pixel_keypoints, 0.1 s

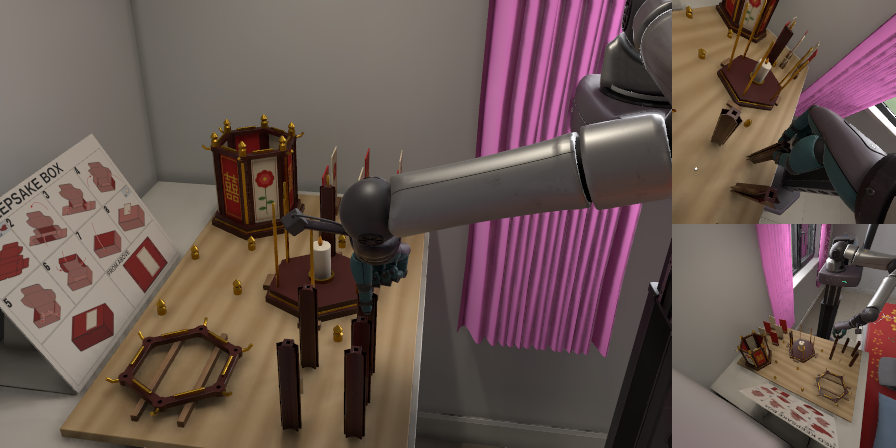R 48 111 928, 1 88 48, 17 -47 86, 3, tips 15 33 125, 16 58 126, 6 43 73, -10 40 66, -21 39 59. Base. Camera 696, 0 -88 -48

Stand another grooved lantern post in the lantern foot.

R533495494530607497531597493t501511497i502489497m500500497r500500497l501500497 B500500500
